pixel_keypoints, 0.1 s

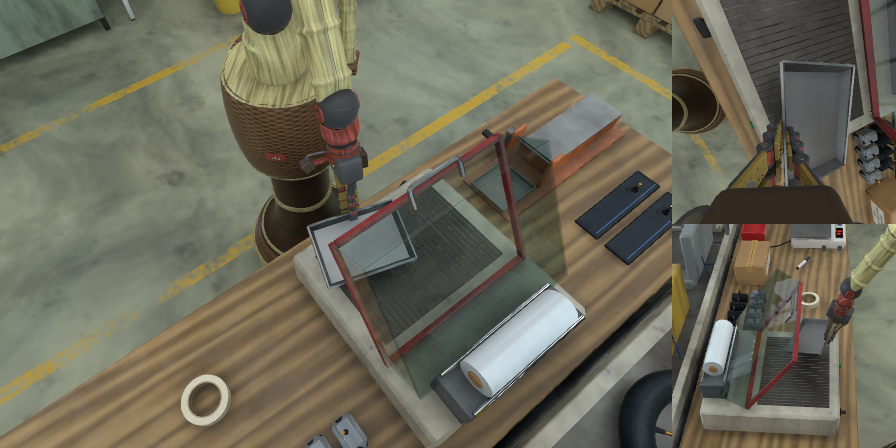R 37 -29 1010, 12 70 70, 31 65 -70, 4. Camera 1084, -4 -51 -86

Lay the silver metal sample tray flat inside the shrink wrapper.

R524414511529471506532477511
